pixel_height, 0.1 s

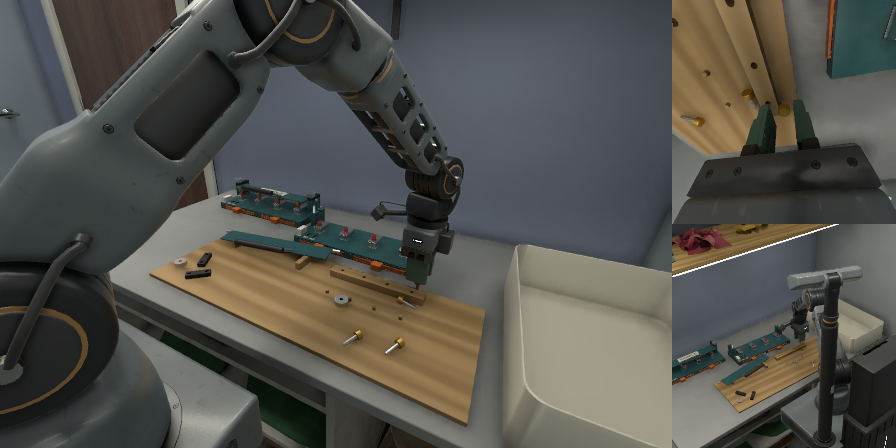R 162 317 487, 0 100 0, 51 0 86, 25. Base. Camera 377, 0 41 91, 100 -1 0

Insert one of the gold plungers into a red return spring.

R417277047500500500500 B500500500
